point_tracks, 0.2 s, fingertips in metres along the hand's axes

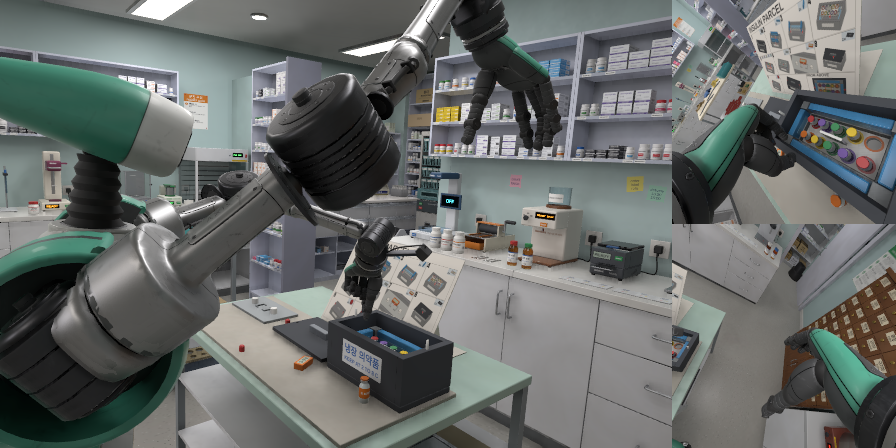R 238 -123 658, -5 99 15, 92 -1 38, 96, tips 15 -12 123, 21 106 124, 4 106 125, -13 107 122, -28 104 102. L 67 194 1026, -12 97 21, 4 21 -98, 12, tips 15 -28 124, 15 -66 125, 6 -43 72, -10 -41 65, -22 -40 57. Base. Camera 523, 4 -99 -15
0: (508.9, 50.7, 0.640)
1: (467.7, 135.3, 0.636)
2: (531.1, 139.9, 0.680)
3 thumb: (0.015, -0.012, 0.123)
4 index: (0.021, 0.106, 0.124)
5 middle: (0.004, 0.106, 0.125)
6 ring: (-0.013, 0.107, 0.122)
7 little: (-0.028, 0.104, 0.102)
10: (371.8, 258.1, 1.001)
11: (365.5, 312.1, 1.010)
12: (364.0, 306.5, 1.041)
13 thumb: (0.015, -0.028, 0.124)
14 index: (0.015, -0.066, 0.125)
15 middle: (0.006, -0.043, 0.072)
16 ring: (-0.010, -0.041, 0.065)
17 little: (-0.022, -0.040, 0.057)
base: (0.000, 0.000, 0.000)

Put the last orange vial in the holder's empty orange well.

0: (509.2, 50.8, 0.641)
1: (468.0, 135.4, 0.636)
2: (531.4, 140.0, 0.680)
10: (360.2, 260.9, 0.954)
11: (366.9, 317.4, 0.963)
12: (364.5, 311.6, 0.994)
15 middle: (0.006, -0.043, 0.073)
16 ring: (-0.010, -0.041, 0.066)
17 little: (-0.021, -0.040, 0.058)
